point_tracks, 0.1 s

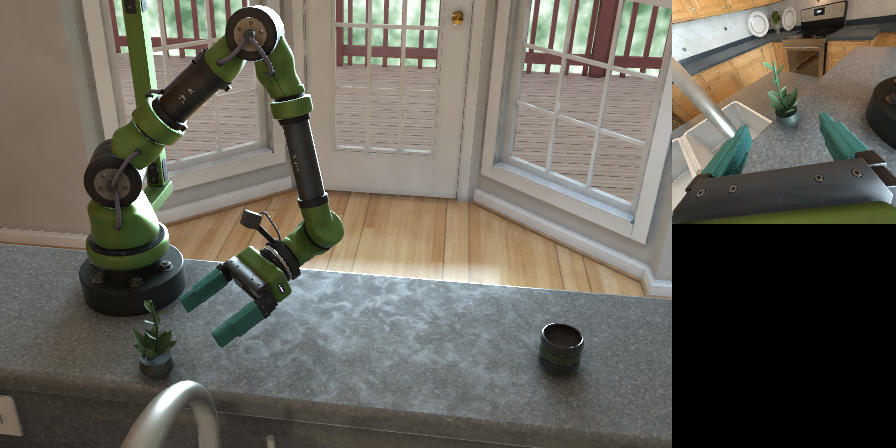R -190 136 1074, -76 57 -31, -59 -39 71, 94. Camera 706, 0 -87 -49
0: (269.5, 267.9, 1.112)
1: (223.6, 336.3, 1.034)
2: (187.3, 298.6, 1.115)

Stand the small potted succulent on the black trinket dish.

0: (259.1, 276.4, 1.108)
1: (212.3, 345.7, 1.030)
2: (176.6, 307.2, 1.111)
